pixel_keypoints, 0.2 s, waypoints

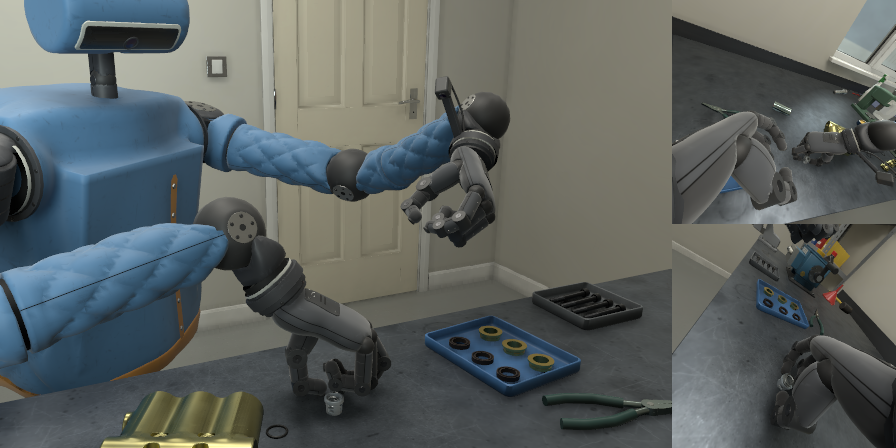R 3 188 684, 2 96 28, 100 -2 0, 13, tips 17 26 107, 26 67 109, 6 44 75, -13 40 67. L 102 6 764, -77 63 -12, -47 -42 77, 13, tips 17 -26 108, 26 -67 109, 6 -44 75, -13 -40 66. Camera 365, 0 -96 -27

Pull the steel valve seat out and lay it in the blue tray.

R500592497486745497520744497t500500501i500500500m500500500r500501500 L653415500573496502590515498t500500500i500500500m500500500r500500499
